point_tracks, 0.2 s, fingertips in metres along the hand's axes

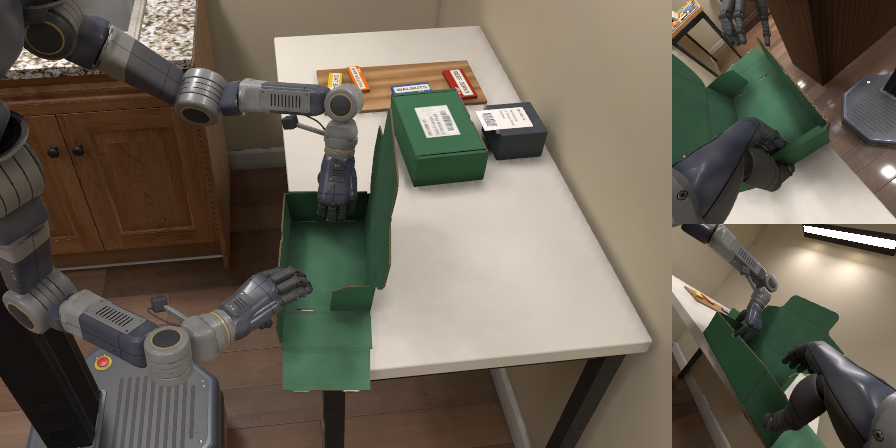R -95 132 1135, 48 19 85, 53 -84 -11, 80, tips 15 -1 124, 21 94 126, 4 95 125, -13 95 122, -28 96 106. L -22 -28 1360, -10 52 85, 3 -85 52, 4, tips 16 -37 123, 21 -56 124, 4 -57 124, -12 -56 121, -27 -57 109. Base. Camera 973, 0 -71 -71
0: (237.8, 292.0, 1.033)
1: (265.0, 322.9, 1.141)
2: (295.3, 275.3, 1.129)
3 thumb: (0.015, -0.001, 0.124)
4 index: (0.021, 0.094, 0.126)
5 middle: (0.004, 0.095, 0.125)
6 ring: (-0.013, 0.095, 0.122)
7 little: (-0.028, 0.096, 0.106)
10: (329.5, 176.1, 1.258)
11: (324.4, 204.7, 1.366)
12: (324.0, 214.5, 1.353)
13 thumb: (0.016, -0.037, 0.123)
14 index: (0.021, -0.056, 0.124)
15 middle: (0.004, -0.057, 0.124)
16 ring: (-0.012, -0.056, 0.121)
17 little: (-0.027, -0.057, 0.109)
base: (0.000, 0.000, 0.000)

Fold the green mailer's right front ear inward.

0: (266.6, 295.6, 1.033)
1: (288.1, 324.1, 1.144)
2: (313.4, 273.0, 1.139)
7 little: (-0.028, 0.095, 0.107)
10: (329.6, 179.8, 1.264)
11: (324.3, 208.6, 1.371)
12: (323.9, 216.7, 1.361)
13 thumb: (0.019, -0.067, 0.108)
14 index: (0.020, -0.043, 0.119)
15 middle: (0.005, -0.050, 0.121)
16 ring: (-0.012, -0.053, 0.120)
base: (0.000, 0.000, 0.001)
